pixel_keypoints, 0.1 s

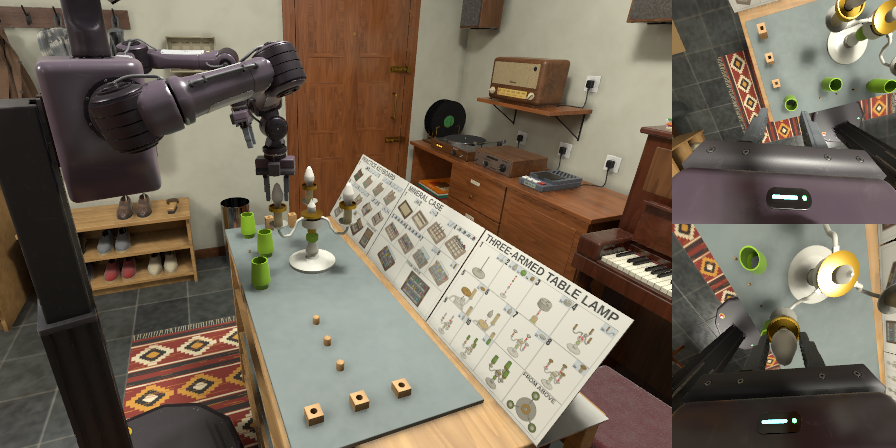R -176 -82 1230, -1 91 41, 100 0 2, 43. L -306 -293 1479, 19 89 40, 2 41 -91, 46. Base. Camera 714, 1 -91 -41

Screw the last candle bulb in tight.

R439399500430460490450455510 L406328500414381500416375500 B500500500
